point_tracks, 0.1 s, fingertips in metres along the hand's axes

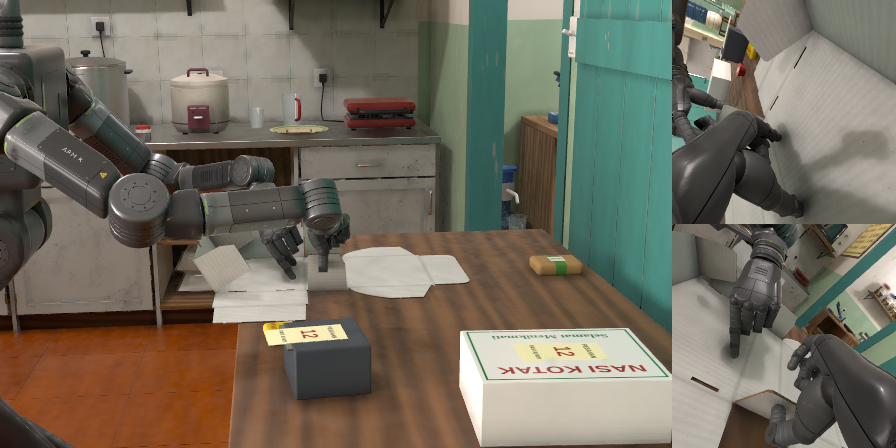R -23 68 1743, 9 83 56, 1 -56 83, 29, tips 16 16 107, 16 78 108, 6 44 74, -10 41 66, -21 39 60. L -97 90 1862, 44 86 24, -7 -23 97, 56, tips 7 0 125, 11 -96 126, 6 -45 64, -10 -42 57, -22 -41 52. Base. Camera 543, -1 -97 -24
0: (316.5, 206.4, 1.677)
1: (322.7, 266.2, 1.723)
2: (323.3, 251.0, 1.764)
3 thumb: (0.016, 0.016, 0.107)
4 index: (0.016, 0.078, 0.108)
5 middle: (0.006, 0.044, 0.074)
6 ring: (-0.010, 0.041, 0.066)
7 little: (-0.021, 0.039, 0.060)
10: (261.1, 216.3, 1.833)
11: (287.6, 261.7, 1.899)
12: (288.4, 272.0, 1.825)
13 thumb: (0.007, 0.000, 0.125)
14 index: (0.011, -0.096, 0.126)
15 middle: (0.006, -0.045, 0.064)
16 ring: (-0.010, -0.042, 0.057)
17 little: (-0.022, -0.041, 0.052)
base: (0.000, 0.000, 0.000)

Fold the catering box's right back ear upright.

0: (316.0, 203.5, 1.709)
1: (322.2, 260.8, 1.761)
2: (322.8, 245.1, 1.800)
5 middle: (0.006, 0.044, 0.075)
10: (262.4, 223.4, 1.839)
11: (287.6, 269.3, 1.901)
12: (288.4, 278.5, 1.841)
13 thumb: (0.015, -0.010, 0.127)
14 index: (0.015, -0.083, 0.127)
15 middle: (0.006, -0.045, 0.066)
17 little: (-0.022, -0.040, 0.053)
